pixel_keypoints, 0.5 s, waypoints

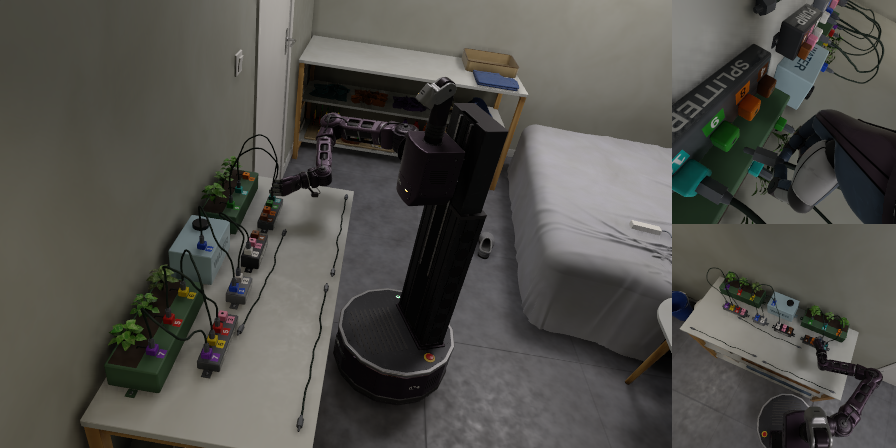R -242 -128 1845, -91 -5 40, -38 49 -79, 0, tips 15 28 90, 16 42 91, 6 38 52, -9 35 47, -18 35 43. Base. Camera 1075, 12 -82 -57

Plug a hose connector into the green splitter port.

R460445501433446502430449502t502517490i503485489m500500500r500500500l501499500 B500500500
